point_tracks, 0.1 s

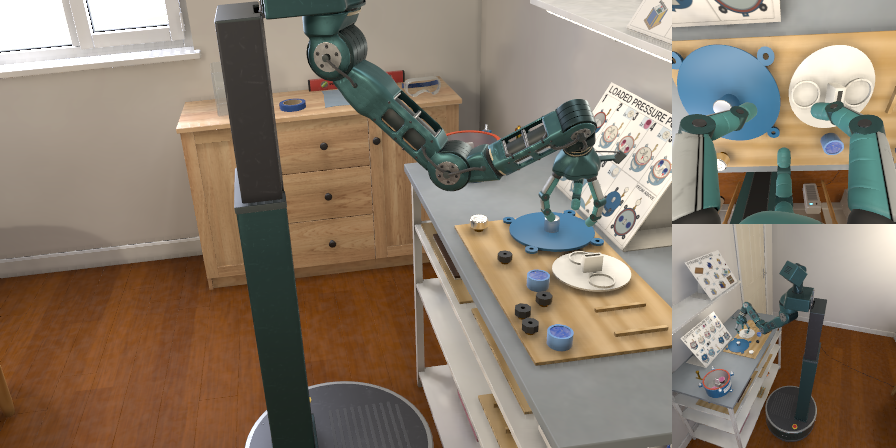R 509 -24 1460, 8 89 45, -44 44 -79, 72, tips 0 -45 152, 39 22 152, -39 22 153. Base. Camera 782, -8 -89 -45
0: (575.9, 159.9, 1.406)
1: (574.7, 202.9, 1.496)
2: (567.5, 221.1, 1.424)
3: (0.000, -0.045, 0.152)
4: (0.039, 0.022, 0.152)
5: (-0.039, 0.022, 0.153)
base: (0.000, 0.000, 0.000)

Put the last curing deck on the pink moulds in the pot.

0: (589.2, 171.5, 1.365)
1: (586.1, 214.8, 1.457)
2: (581.4, 234.5, 1.382)
3: (0.000, -0.044, 0.152)
4: (0.039, 0.022, 0.153)
